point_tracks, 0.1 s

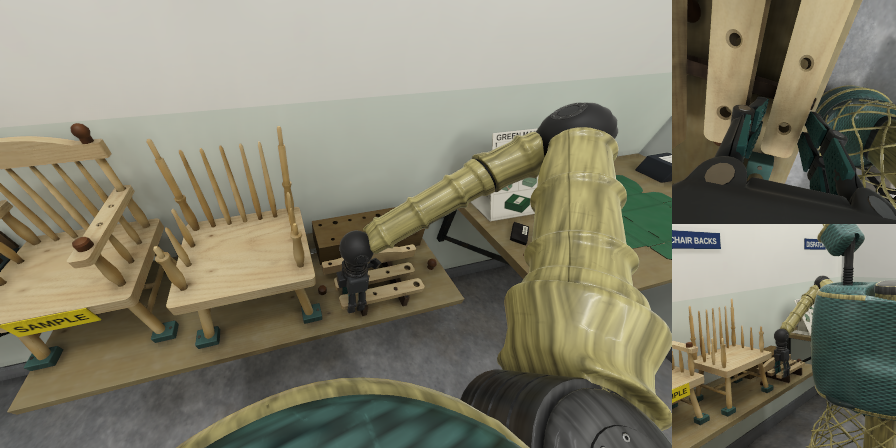R 53 229 793, 0 74 68, 25 66 -71, 52. Base. Head -24 43. Camera 780, 0 -73 -68
0: (353.8, 273.8, 0.712)
1: (348.8, 287.4, 0.818)
2: (355.6, 307.4, 0.767)
base: (0.000, 0.000, 0.000)
head: (-0.415, 0.750)

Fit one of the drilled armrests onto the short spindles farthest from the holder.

0: (353.9, 274.0, 0.710)
1: (348.8, 287.5, 0.817)
2: (355.6, 307.5, 0.766)
head: (-0.413, 0.749)
